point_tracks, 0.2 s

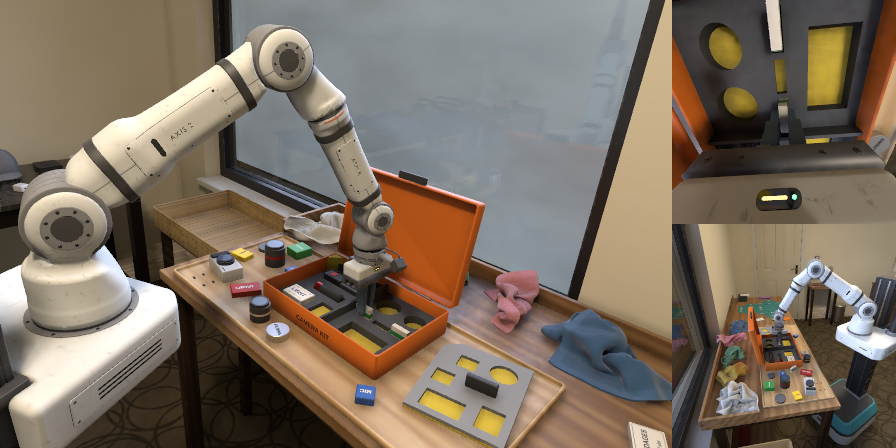R 65 187 1069, -5 92 39, -72 24 -66, 11. Camera 645, 5 -92 -39
0: (367.8, 258.3, 1.022)
1: (368.2, 303.2, 1.079)
2: (358.9, 308.0, 1.059)

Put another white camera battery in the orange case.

0: (367.6, 260.1, 1.024)
1: (366.5, 305.6, 1.077)
2: (360.5, 308.7, 1.064)
